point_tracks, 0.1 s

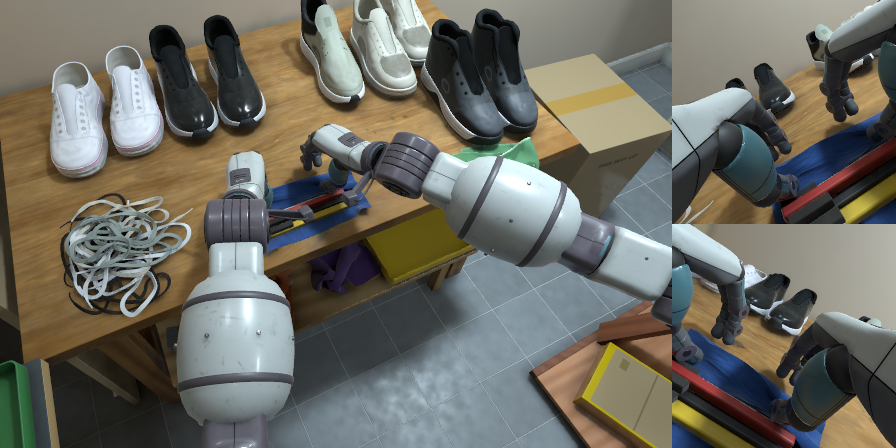R -34 -102 918, -31 35 88, -52 -84 15, 31, tips 21 32 153, 30 84 155, 6 83 154. L -146 -60 888, 2 22 97, 27 94 -22, 31, tips 22 -32 153, 30 -83 155, 6 -83 154. Base. Camera 1495, 1 -56 -83
0: (336.8, 142.0, 0.812)
1: (324.5, 182.7, 0.914)
2: (311.5, 161.8, 0.922)
3: (0.021, 0.032, 0.153)
4: (0.030, 0.084, 0.155)
5: (0.006, 0.083, 0.154)
10: (247.3, 171.5, 0.771)
11: (263.1, 204.1, 0.882)
12: (257.0, 180.1, 0.893)
13: (0.022, -0.032, 0.153)
14: (0.030, -0.083, 0.155)
15: (0.006, -0.083, 0.154)
base: (0.000, 0.000, 0.000)

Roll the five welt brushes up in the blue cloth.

0: (336.8, 143.0, 0.814)
1: (324.9, 184.1, 0.916)
2: (311.1, 162.1, 0.924)
3: (0.021, 0.029, 0.154)
5: (0.006, 0.084, 0.155)
10: (247.5, 172.7, 0.773)
11: (263.4, 205.6, 0.884)
12: (257.0, 180.7, 0.896)
13: (0.022, -0.030, 0.154)
